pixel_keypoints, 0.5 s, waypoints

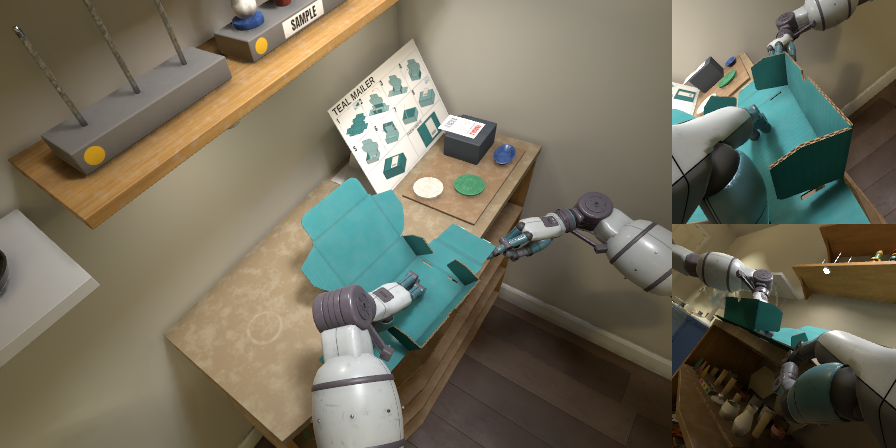R 444 88 1104, -61 63 48, -76 -30 -58, 0, tips 44 95 117, 40 136 150, 7 50 80. L 125 228 942, 9 61 79, -67 62 -41, 119, tips 22 45 130, 29 -159 130, 6 -161 131. Base. Camera 1722, -14 -66 -74

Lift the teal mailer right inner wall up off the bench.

R699473442665523450660521450t500500501i500501500m500500500 L555614512534685506572622509t501497503i500500500m502511507 B500500500
